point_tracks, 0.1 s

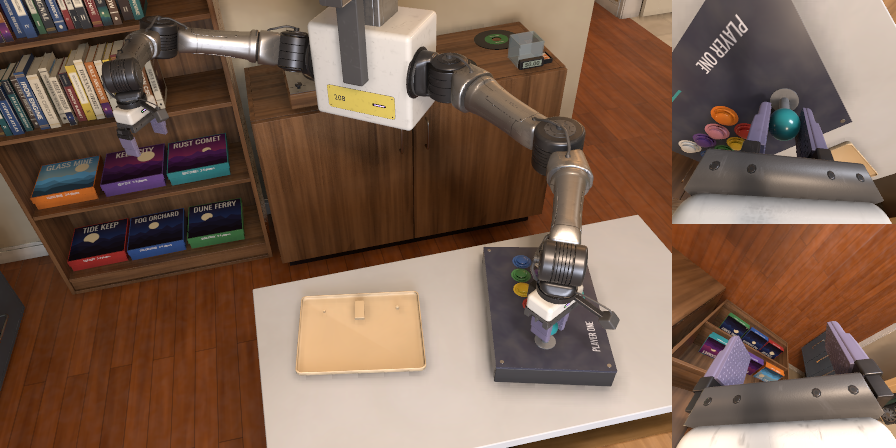R -470 -209 1466, 10 76 65, -43 62 -65, 94. L 408 196 1138, 10 74 66, -80 45 -39, 33. Base. Camera 1860, -10 -74 -66
0: (129.5, 95.1, 1.388)
1: (159.8, 126.7, 1.503)
2: (130.3, 150.9, 1.428)
10: (556.7, 282.6, 1.058)
11: (538.0, 332.0, 1.128)
12: (556.1, 317.8, 1.148)
base: (0.000, 0.000, 0.000)

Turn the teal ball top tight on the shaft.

0: (129.4, 95.2, 1.387)
1: (159.7, 126.8, 1.502)
2: (130.2, 151.0, 1.428)
10: (556.4, 283.4, 1.057)
11: (535.8, 326.9, 1.137)
12: (558.0, 324.2, 1.136)
